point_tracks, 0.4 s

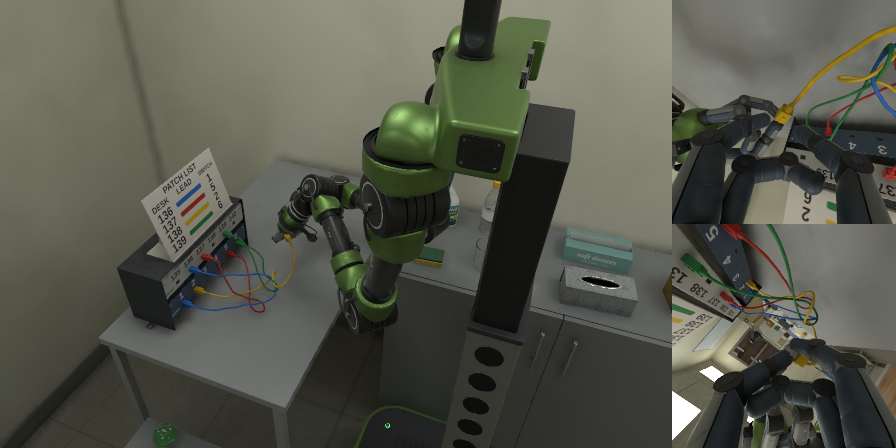R -153 21 1533, -48 78 -40, 73 61 30, 0, tips 0 1 140, 12 14 146, -12 -21 98. L -143 24 1492, -22 31 92, -70 61 -37, 4, tips 0 21 146, 12 -23 146, -12 22 97. Base. Camera 1998, 0 -80 -60
0: (304.3, 199.6, 1.582)
1: (281.6, 227.9, 1.530)
2: (286.7, 231.9, 1.536)
3: (0.000, 0.001, 0.140)
4: (0.012, 0.014, 0.146)
5: (-0.012, -0.021, 0.098)
10: (291.9, 218.2, 1.381)
11: (283.0, 233.9, 1.487)
12: (289.0, 228.8, 1.496)
13: (0.000, 0.021, 0.146)
14: (0.012, -0.023, 0.146)
15: (-0.012, 0.022, 0.097)
base: (0.000, 0.000, 0.000)

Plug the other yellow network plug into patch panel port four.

0: (304.3, 199.5, 1.581)
1: (281.6, 227.9, 1.530)
2: (286.7, 231.9, 1.536)
3: (0.000, 0.014, 0.133)
4: (0.012, -0.012, 0.132)
5: (-0.012, -0.021, 0.097)
10: (292.9, 222.7, 1.404)
11: (282.6, 237.9, 1.509)
12: (288.3, 232.5, 1.519)
14: (0.012, -0.024, 0.146)
15: (-0.012, 0.021, 0.097)
